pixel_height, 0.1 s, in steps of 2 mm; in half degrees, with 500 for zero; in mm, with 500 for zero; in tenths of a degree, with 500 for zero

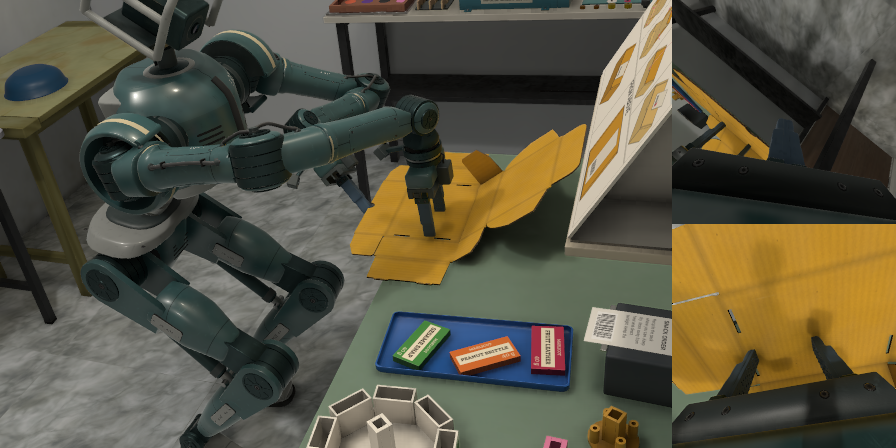R 76 776 1205, 7 100 -3, 33 0 95, 74. L -54 813 1335, 53 68 -50, 21 47 86, 0. Base. Camera 1529, -7 53 84, 99 14 0

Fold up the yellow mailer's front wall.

R434223369497500501501 L365205357 B500500500
